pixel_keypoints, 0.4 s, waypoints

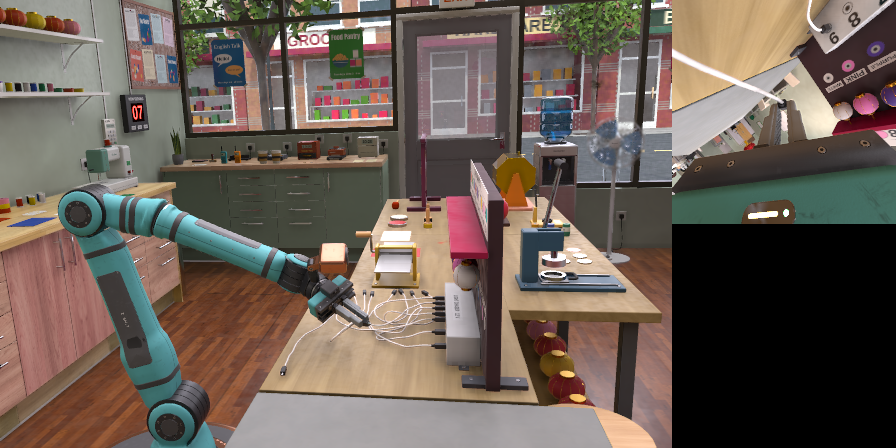R 57 219 1326, 70 42 -58, 70 -55 45, 10. Camera 611, -4 -98 -22

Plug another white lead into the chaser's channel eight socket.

R508607498550644519554636520
